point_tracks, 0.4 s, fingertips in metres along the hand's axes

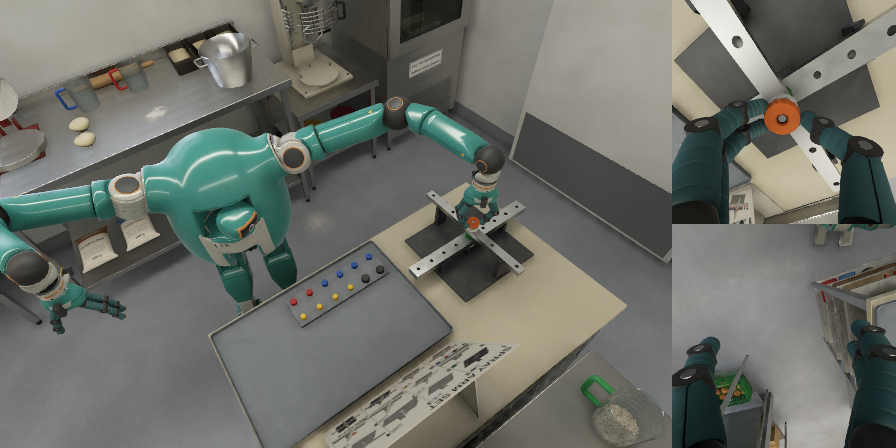R -613 240 1031, 9 64 77, 95 -28 12, 126, tips 0 -75 146, 12 74 147, -12 74 147. L 404 -9 1210, 9 64 76, 100 -2 -10, 30, tips 0 24 145, 12 -23 146, -12 -23 146. Base. Camera 1099, -10 -64 -76
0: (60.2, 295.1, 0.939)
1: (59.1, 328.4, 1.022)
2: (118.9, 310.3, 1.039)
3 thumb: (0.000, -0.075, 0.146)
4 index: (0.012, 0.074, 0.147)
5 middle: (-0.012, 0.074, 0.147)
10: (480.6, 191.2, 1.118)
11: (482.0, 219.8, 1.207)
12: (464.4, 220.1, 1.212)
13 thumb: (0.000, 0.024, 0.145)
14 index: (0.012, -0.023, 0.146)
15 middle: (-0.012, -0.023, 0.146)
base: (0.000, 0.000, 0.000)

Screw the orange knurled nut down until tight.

0: (60.2, 295.2, 0.939)
1: (59.1, 328.4, 1.022)
2: (118.9, 310.4, 1.039)
10: (480.2, 192.3, 1.116)
11: (477.5, 224.2, 1.199)
12: (468.7, 216.8, 1.219)
13 thumb: (0.000, 0.019, 0.144)
14 index: (0.012, -0.020, 0.146)
15 middle: (-0.012, -0.019, 0.145)
